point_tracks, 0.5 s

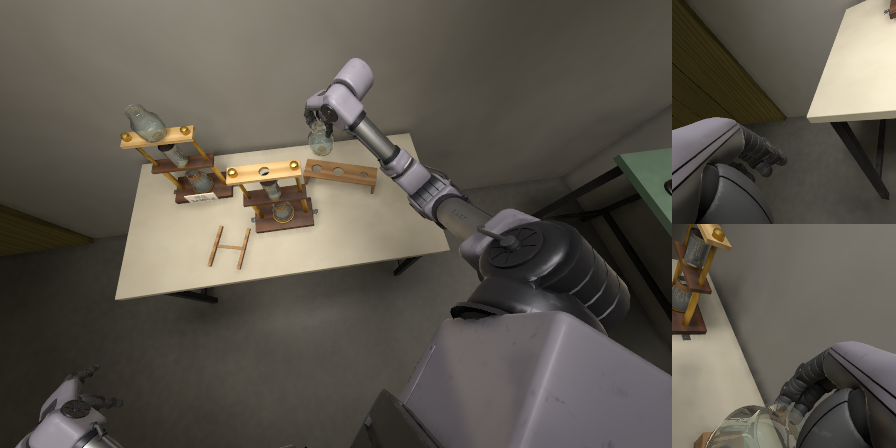R -47 -291 734, 0 39 92, -72 -64 27, 46, tips 15 16 124, 23 78 125, 5 77 125, -13 71 122, -33 71 109. L -600 422 621, 0 39 92, 81 55 -23, 96, tips 15 12 123, 26 -105 124, 5 -106 125, -16 -106 122, -40 -102 103. Base. Camera 932, 0 -39 -92
0: (316.7, 92.6, 0.624)
1: (327.3, 133.4, 0.725)
2: (312.0, 121.9, 0.743)
3: (0.015, 0.016, 0.124)
4: (0.023, 0.078, 0.125)
5: (0.005, 0.077, 0.125)
6: (-0.013, 0.071, 0.122)
7: (-0.033, 0.071, 0.109)
10: (52.8, 399.3, 0.511)
11: (116.1, 402.4, 0.608)
12: (90.1, 370.8, 0.635)
13: (0.015, 0.012, 0.123)
14: (0.026, -0.105, 0.124)
15: (0.005, -0.106, 0.125)
16: (-0.016, -0.106, 0.122)
17: (-0.040, -0.102, 0.103)
base: (0.000, 0.000, 0.000)

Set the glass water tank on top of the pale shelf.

0: (274.0, 70.9, 0.539)
1: (291.3, 118.7, 0.643)
2: (277.6, 109.7, 0.656)
3: (0.017, 0.034, 0.121)
4: (0.022, 0.067, 0.124)
5: (0.005, 0.071, 0.124)
10: (52.7, 399.3, 0.511)
11: (116.1, 402.3, 0.608)
12: (90.1, 370.8, 0.635)
base: (0.000, 0.000, 0.001)
